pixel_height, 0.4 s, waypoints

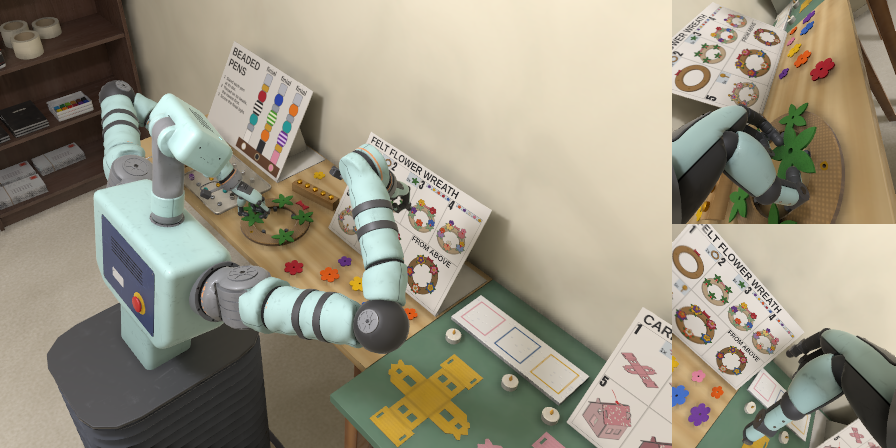R 114 892 1026, 0 100 0, 77 0 64, 61, tips 13 -11 103, 13 89 104, 5 37 63. L -226 1202 1377, 8 100 -2, -97 8 23, 18, tips 14 -17 90, 14 -58 91, 5 -36 59. Base. Camera 1253, 0 66 75, 100 0 0

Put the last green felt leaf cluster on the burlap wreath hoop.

R392216361500500500499t500500500i501500500m500500500 L251216050500502501498t500499500i500502499m500500500 B500500500
